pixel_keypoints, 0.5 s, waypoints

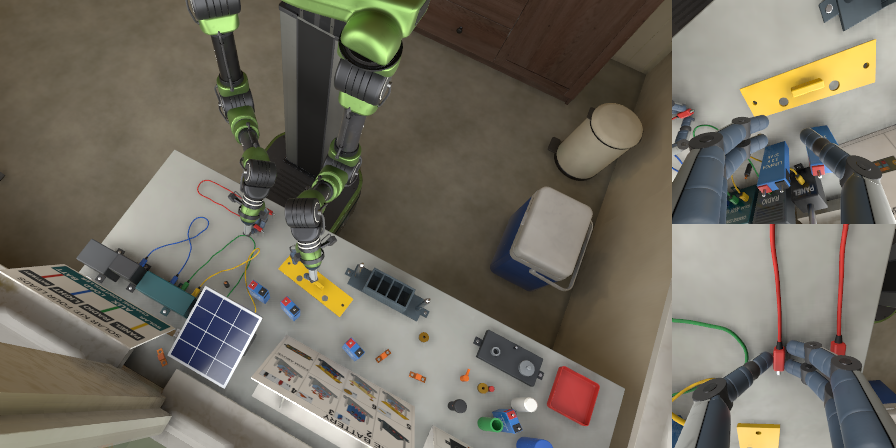R -247 3 1477, -2 38 92, 48 -81 34, 13, tips 0 -20 145, 12 12 147, -12 7 147. L -94 123 1332, -20 41 89, 46 84 -28, 34, tips 0 26 146, 12 -25 147, -12 -25 147. Base. Camera 2175, 8 -35 -93

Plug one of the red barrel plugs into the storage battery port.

R416477501420505502423496500t500504498i500494498m500494498 L473540500471577499461549501t500500500i500500500m500500500 B500500500
